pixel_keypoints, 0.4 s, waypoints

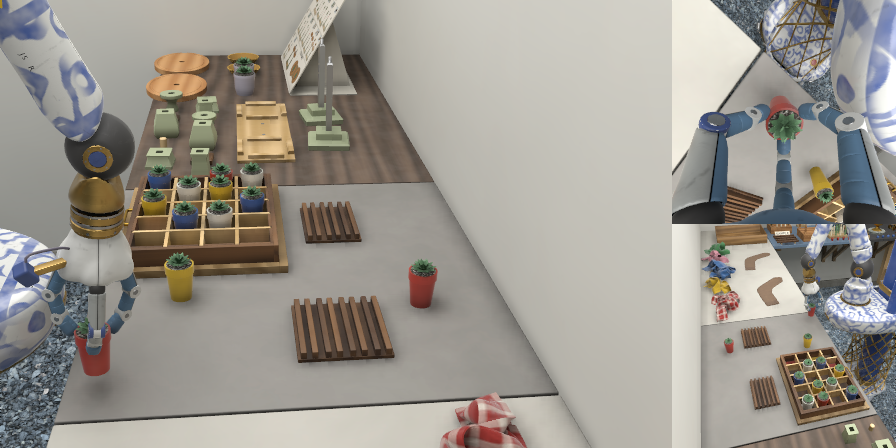R -304 133 974, -18 87 46, -32 -49 81, 39, tips 0 -26 146, 24 13 146, -25 14 146. Base. Camera 639, 2 -90 -44

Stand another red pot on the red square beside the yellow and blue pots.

R281427593278557596275532581t500507497i491495497m511494496 B500500500
